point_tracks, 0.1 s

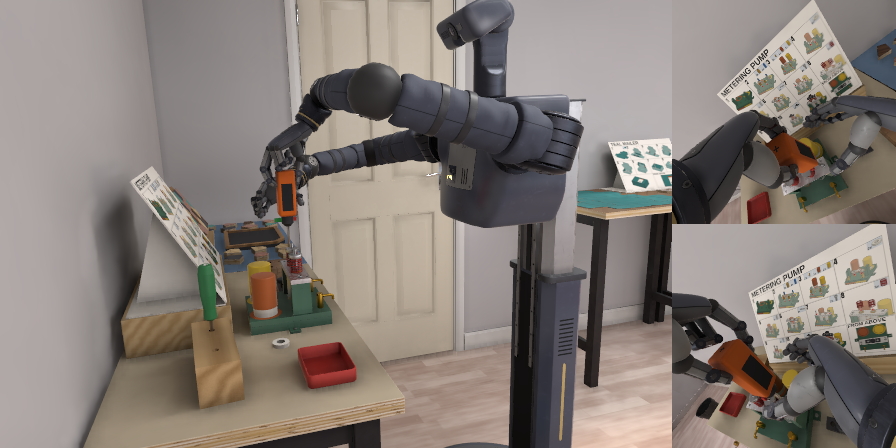R -138 -51 1175, 25 58 -78, -97 10 -23, 85, tips 15 -3 125, 21 96 125, 4 96 125, -13 98 121, -27 95 107. L -119 -102 1119, 5 98 20, 97 -10 23, 36, tips 16 -22 124, 23 -73 125, 6 -73 125, -10 -43 56, -22 -42 50. Base. Camera 426, -5 -98 -20
0: (272.4, 177.8, 1.269)
1: (300.2, 200.6, 1.188)
2: (258.0, 204.2, 1.163)
3: (0.015, -0.003, 0.125)
4: (0.021, 0.096, 0.125)
5: (0.004, 0.096, 0.125)
6: (-0.013, 0.098, 0.121)
7: (-0.027, 0.095, 0.107)
10: (280.7, 127.9, 1.094)
11: (296.0, 178.9, 1.125)
12: (272.4, 180.7, 1.112)
13: (0.016, -0.022, 0.124)
14: (0.023, -0.073, 0.125)
15: (0.006, -0.073, 0.125)
16: (-0.010, -0.043, 0.056)
17: (-0.022, -0.042, 0.050)
base: (0.000, 0.000, 0.000)

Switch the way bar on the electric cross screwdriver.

0: (272.4, 177.9, 1.269)
1: (300.2, 200.7, 1.188)
2: (258.1, 204.3, 1.163)
6: (-0.013, 0.097, 0.122)
7: (-0.027, 0.098, 0.105)
10: (281.3, 132.8, 1.095)
11: (293.7, 183.9, 1.124)
12: (276.4, 185.2, 1.115)
13: (0.018, -0.051, 0.115)
14: (0.022, -0.056, 0.121)
15: (0.005, -0.059, 0.121)
